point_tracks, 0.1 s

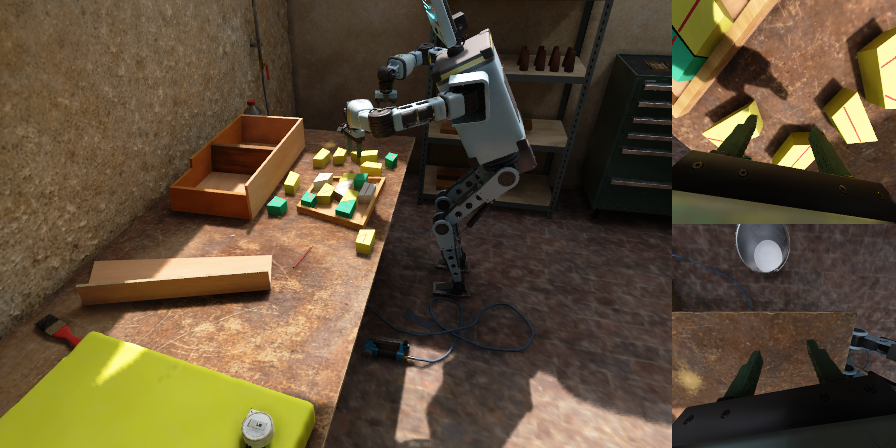R 262 -585 2394, 3 83 56, 100 -1 -5, 61. L 87 -340 2116, 3 83 56, -47 -48 74, 72. Base. Camera 1007, -3 -83 -56
0: (384.9, 90.8, 2.326)
1: (376.6, 113.3, 2.396)
2: (391.9, 113.0, 2.392)
10: (353.2, 126.7, 2.049)
11: (348.6, 147.4, 2.150)
12: (358.5, 154.5, 2.082)
base: (0.000, 0.000, 0.000)

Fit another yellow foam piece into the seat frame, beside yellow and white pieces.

0: (384.9, 90.8, 2.326)
1: (376.6, 113.2, 2.396)
2: (391.9, 113.0, 2.392)
10: (361.6, 122.4, 2.087)
11: (358.6, 142.5, 2.191)
12: (364.8, 150.1, 2.117)
